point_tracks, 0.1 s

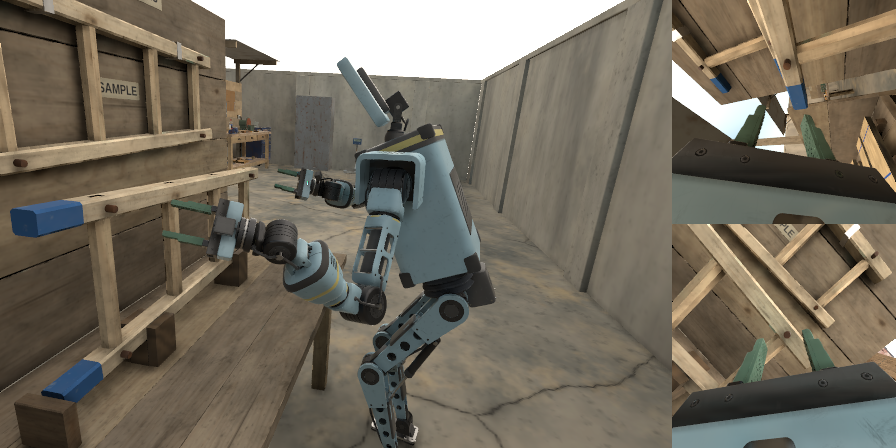R -215 -171 1429, -95 -21 -23, 15 -96 24, 50. L -310 -9 723, -95 -22 -24, -15 95 -27, 50. Base. Camera 620, 6 -96 -27
0: (308.9, 185.0, 1.456)
1: (276.4, 186.4, 1.421)
2: (280.0, 169.1, 1.437)
10: (236.3, 231.7, 0.752)
11: (168.1, 236.1, 0.714)
12: (177.8, 201.2, 0.732)
base: (0.000, 0.000, 0.000)

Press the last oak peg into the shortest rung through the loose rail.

done
